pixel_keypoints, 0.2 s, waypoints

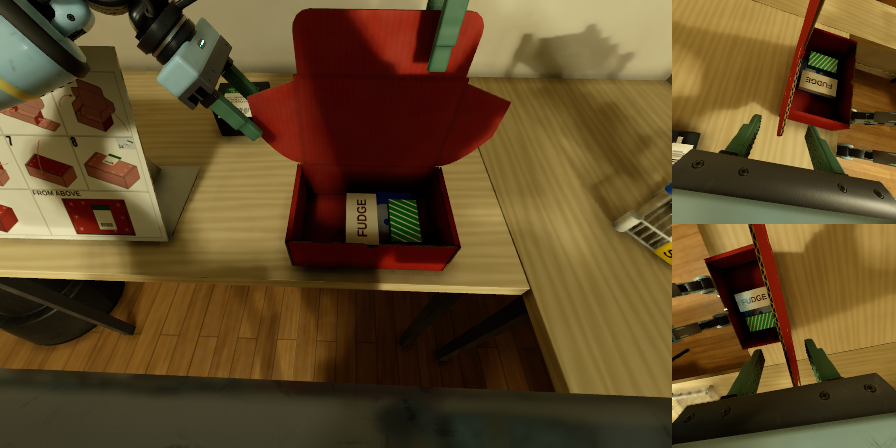R 118 -214 337, 0 58 81, 5 -81 58, 57. L -122 -164 425, 58 46 67, 1 82 -57, 62. Base. Head 2 56. Camera 1241, 0 -56 -83

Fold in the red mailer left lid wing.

R637085496603257497592215497 L346235498 B500500500
